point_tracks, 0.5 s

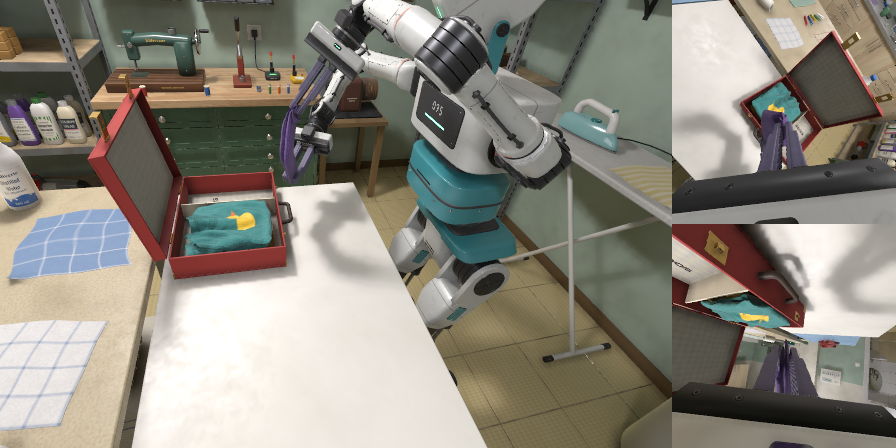R -123 -129 968, -32 81 -48, 95 25 -21, 20. L -87 -268 803, -61 72 32, -79 -60 -14, 7. Base. Camera 681, 7 -77 -63
0: (306.0, 145.3, 1.026)
1: (283.6, 174.5, 0.972)
2: (296.8, 177.7, 0.964)
10: (328.7, 60.1, 0.765)
11: (292.1, 102.1, 0.801)
12: (301.6, 109.8, 0.805)
base: (0.000, 0.000, 0.000)

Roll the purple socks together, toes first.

0: (306.1, 145.4, 1.026)
1: (287.0, 175.3, 0.970)
2: (293.6, 176.9, 0.966)
10: (328.7, 60.1, 0.765)
11: (292.0, 101.9, 0.801)
12: (301.7, 109.8, 0.805)
